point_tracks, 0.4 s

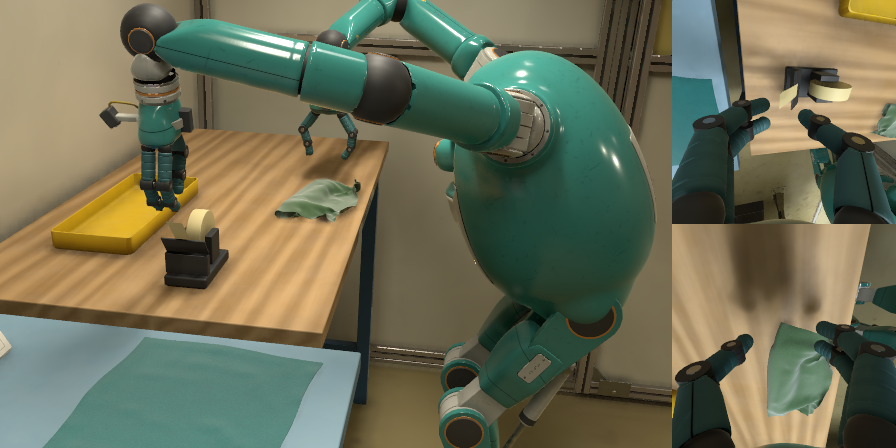R -19 -169 1638, -4 94 35, 98 10 -16, 67, tips 0 -43 145, 12 42 146, -12 42 146. L -237 -45 1028, 0 84 54, 14 -53 83, 30, tips 0 24 145, 12 -23 147, -12 -23 147. Base. Camera 1364, 3 -93 -36
0: (328.5, 97.6, 1.596)
1: (308.3, 148.1, 1.645)
2: (345.5, 151.1, 1.631)
3: (0.000, -0.043, 0.145)
4: (0.012, 0.042, 0.146)
5: (-0.012, 0.042, 0.146)
10: (160.3, 115.2, 0.964)
11: (176.6, 183.6, 1.049)
12: (165.0, 200.7, 1.007)
13: (0.000, 0.024, 0.145)
14: (0.012, -0.023, 0.147)
15: (-0.012, -0.023, 0.147)
base: (0.000, 0.000, 0.000)

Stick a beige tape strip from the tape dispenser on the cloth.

0: (328.3, 97.6, 1.595)
1: (308.0, 148.1, 1.644)
2: (345.5, 151.2, 1.630)
10: (155.8, 155.1, 0.955)
11: (178.4, 202.8, 1.061)
12: (169.4, 228.0, 1.028)
